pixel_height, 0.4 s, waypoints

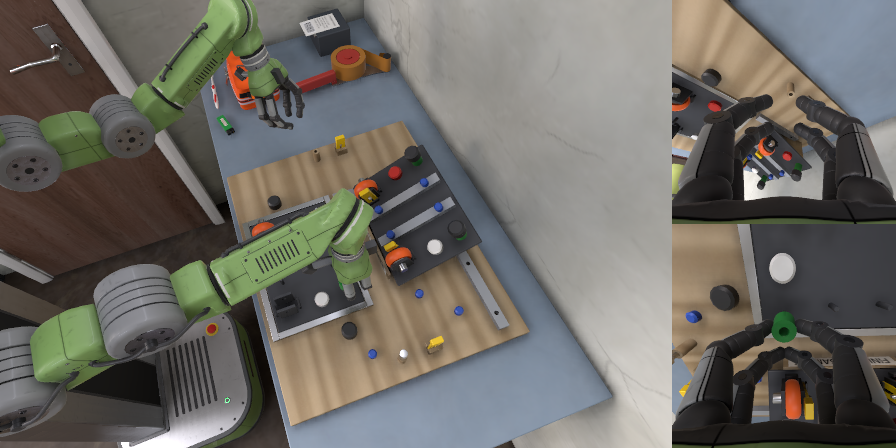R -27 770 298, 1 100 0, -33 1 94, 19, tips 18 -17 146, 18 18 146, -18 6 146, -18 -5 146. L -172 690 688, 27 95 -16, 51 0 86, 25, tips 18 20 147, 18 -20 147, -18 -20 147, -18 20 147. Base. Camera 856, -7 87 49, 100 8 0

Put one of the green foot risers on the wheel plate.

R352281067501500498485t500517493i500476490m500478487r500523487 L287117167500500500499t500500500i500500500m500500500r500500500 B500500500
